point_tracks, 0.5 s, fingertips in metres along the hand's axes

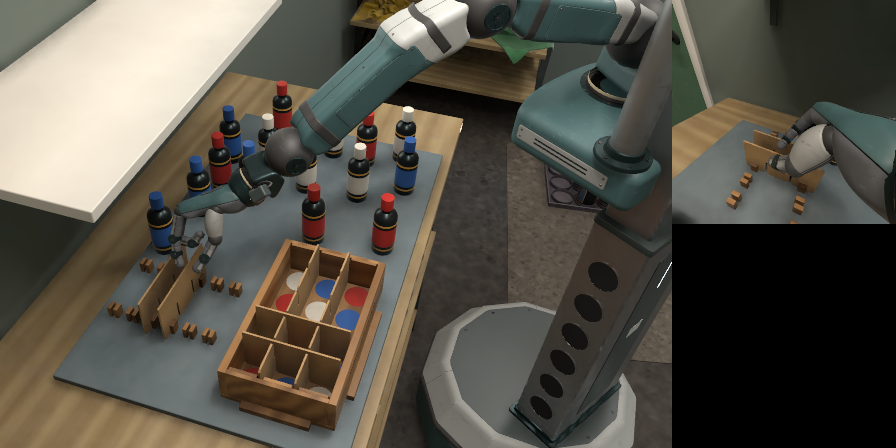R -233 60 1040, -24 96 15, -96 -26 13, 5, tips 15 32 124, 15 61 126, 6 43 74. Base. Camera 1690, 4 -73 -69
0: (204.1, 187.6, 1.022)
1: (195.5, 263.0, 1.038)
2: (180.7, 258.8, 1.042)
3 thumb: (0.015, 0.032, 0.124)
4 index: (0.015, 0.061, 0.126)
5 middle: (0.006, 0.043, 0.074)
base: (0.000, 0.000, 0.000)

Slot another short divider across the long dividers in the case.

0: (198.9, 191.0, 1.045)
1: (187.5, 265.4, 1.052)
2: (173.8, 260.8, 1.058)
